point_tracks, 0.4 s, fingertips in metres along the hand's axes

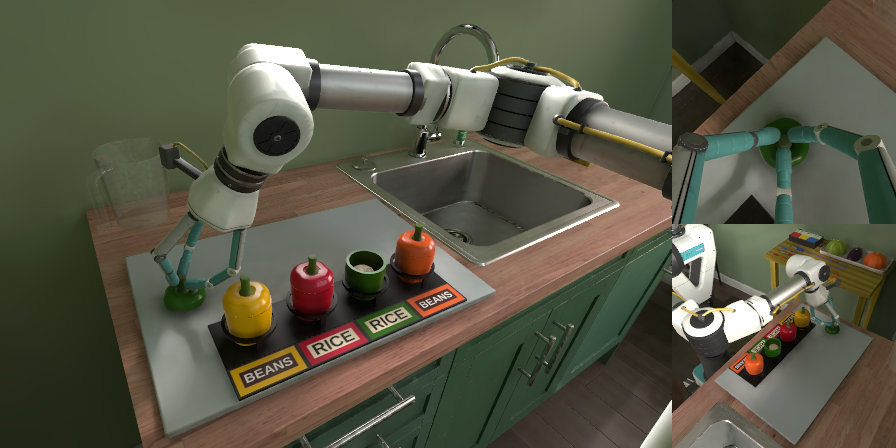R -220 76 577, -52 65 55, 63 -15 77, 9, tips 0 -11 199, 9 5 200, -11 6 199. Camera 444, 6 -85 -53
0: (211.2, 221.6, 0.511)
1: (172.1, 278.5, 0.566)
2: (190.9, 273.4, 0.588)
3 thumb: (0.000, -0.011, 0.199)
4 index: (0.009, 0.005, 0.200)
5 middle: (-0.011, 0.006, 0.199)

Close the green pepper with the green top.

0: (211.7, 210.7, 0.503)
1: (175.1, 268.7, 0.561)
2: (188.0, 265.4, 0.577)
3 thumb: (0.000, -0.003, 0.197)
4 index: (0.000, 0.000, 0.196)
5 middle: (-0.002, 0.001, 0.196)
